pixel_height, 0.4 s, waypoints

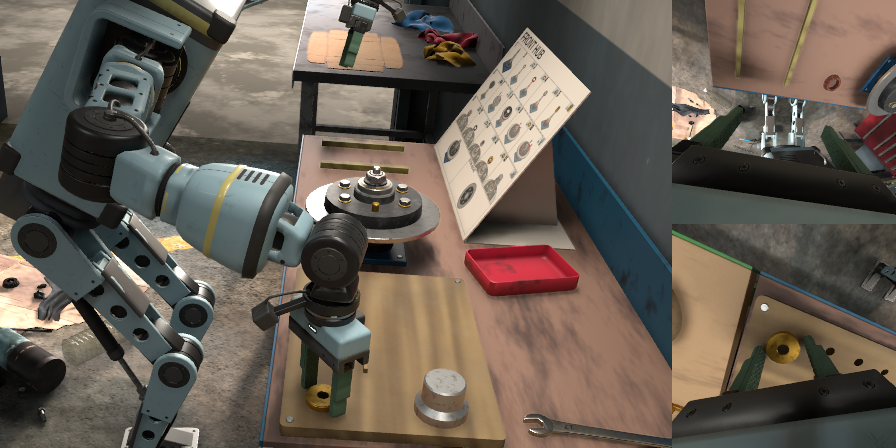R 30 640 798, 0 100 0, -57 0 82, 55. L 57 444 1700, -24 93 -28, 6 -27 -96, 110. Base. Camera 654, 3 45 89, 100 -7 0

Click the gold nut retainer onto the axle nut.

R323391013500500500478 L346060209 B500500500
